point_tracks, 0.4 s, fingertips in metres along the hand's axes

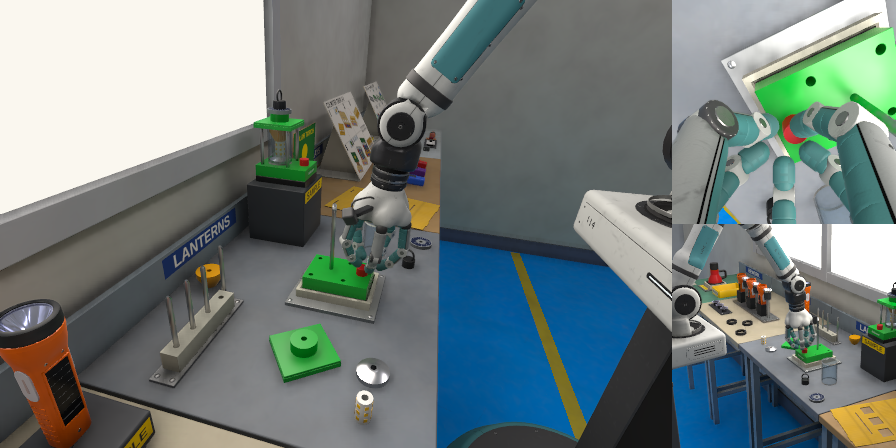R 61 66 670, -16 88 45, 5 -45 89, 24, tips 0 -20 145, 20 -6 145, 12 16 145, -12 16 145, -19 -6 145. Camera 428, 5 -90 -43
0: (382.8, 199.6, 0.616)
1: (368.8, 265.8, 0.651)
2: (368.0, 252.7, 0.690)
3 thumb: (0.000, -0.020, 0.145)
4 index: (0.020, -0.006, 0.145)
5 middle: (0.012, 0.016, 0.145)
6 ring: (-0.012, 0.016, 0.145)
7 little: (-0.019, -0.006, 0.145)

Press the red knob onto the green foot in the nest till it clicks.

0: (389.4, 199.4, 0.621)
1: (371.8, 264.7, 0.655)
2: (370.8, 250.8, 0.697)
3 thumb: (0.000, -0.022, 0.147)
4 index: (0.021, -0.006, 0.147)
5 middle: (0.013, 0.018, 0.147)
6 ring: (-0.013, 0.018, 0.147)
7 little: (-0.020, -0.006, 0.147)
